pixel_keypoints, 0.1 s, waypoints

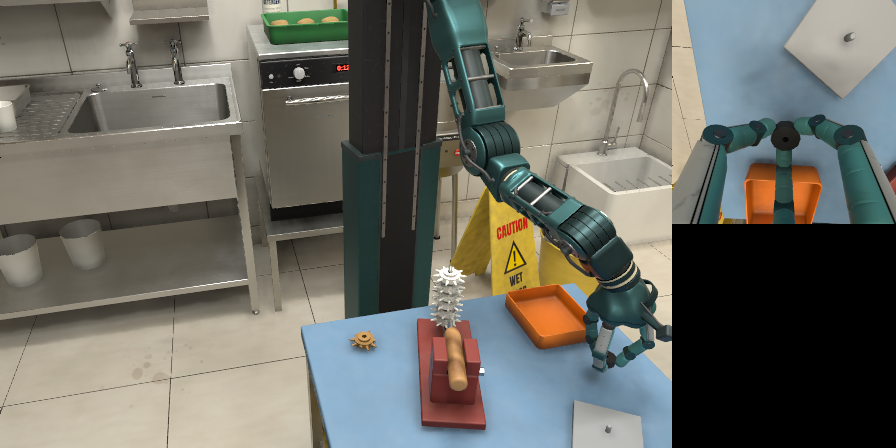R 455 224 944, 3 88 47, -97 -8 22, 25, tips 0 -20 152, 18 11 152, -18 11 152. Base. Camera 1591, -2 -86 -50

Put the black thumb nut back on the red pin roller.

R749566486761674450742675445t500512494i484491492m516491492 B501500500
